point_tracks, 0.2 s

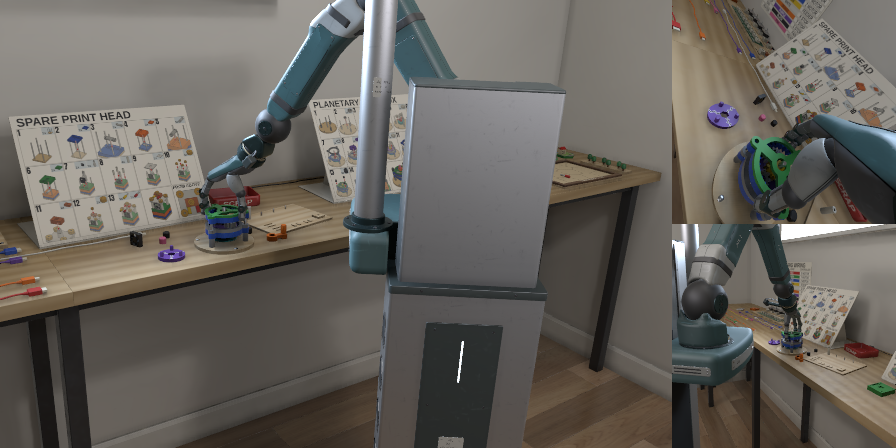R -253 -28 1507, -5 95 32, -91 -17 37, 79, tips 16 0 124, 24 94 126, 7 94 126. Base. Camera 558, 4 -94 -33
0: (222.9, 158.6, 1.469)
1: (241.9, 214.1, 1.489)
2: (204.7, 206.9, 1.526)
3: (0.016, 0.000, 0.124)
4: (0.024, 0.094, 0.126)
5: (0.007, 0.094, 0.126)
base: (0.000, 0.000, 0.000)

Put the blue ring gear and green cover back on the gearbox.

0: (222.0, 160.1, 1.469)
1: (238.8, 214.9, 1.493)
2: (206.9, 208.9, 1.523)
3: (0.015, 0.009, 0.125)
4: (0.023, 0.091, 0.126)
5: (0.007, 0.087, 0.125)
